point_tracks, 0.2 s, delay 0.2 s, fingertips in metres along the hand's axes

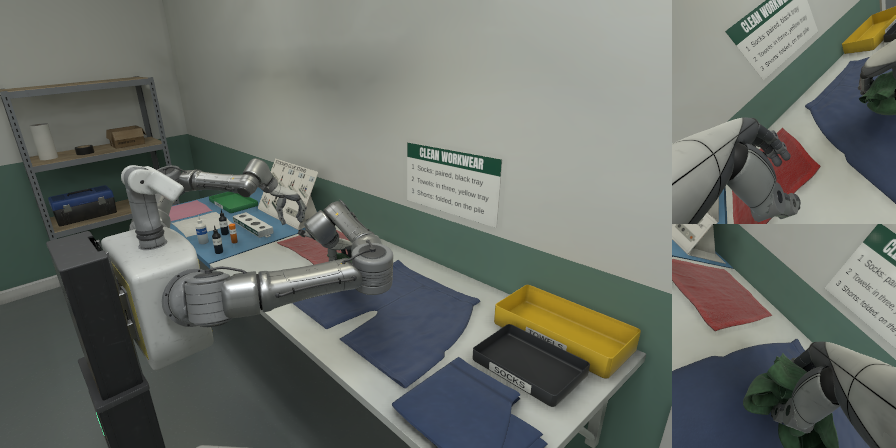R 18 158 1530, 6 92 38, 64 -33 70, 19, tips 16 36 134, 24 71 136, 6 70 135, -11 66 131. L -169 -16 1688, 6 92 38, -92 20 -34, 48, tips 13 -19 134, 25 -83 136, 7 -83 136, -11 -83 131. Base. Camera 851, -6 -92 -38
0: (338.0, 237.1, 1.484)
1: (336.5, 270.9, 1.516)
2: (343.5, 266.4, 1.543)
3 thumb: (0.016, 0.036, 0.134)
4 index: (0.024, 0.071, 0.136)
5 middle: (0.006, 0.070, 0.135)
6 ring: (-0.011, 0.066, 0.131)
10: (287.6, 188.9, 1.643)
11: (282.4, 220.5, 1.677)
12: (299.3, 217.0, 1.700)
13 thumb: (0.013, -0.019, 0.134)
14 index: (0.025, -0.083, 0.136)
15 middle: (0.007, -0.083, 0.136)
16 ring: (-0.011, -0.083, 0.131)
base: (0.000, 0.000, 0.000)

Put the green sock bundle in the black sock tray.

0: (337.9, 237.0, 1.484)
1: (336.7, 270.7, 1.517)
2: (343.3, 266.5, 1.542)
3 thumb: (0.015, 0.037, 0.134)
4 index: (0.024, 0.070, 0.136)
6 ring: (-0.011, 0.066, 0.132)
10: (287.5, 188.9, 1.643)
11: (282.3, 220.5, 1.677)
12: (299.2, 217.0, 1.700)
16 ring: (-0.011, -0.084, 0.131)
base: (0.000, -0.008, 0.000)
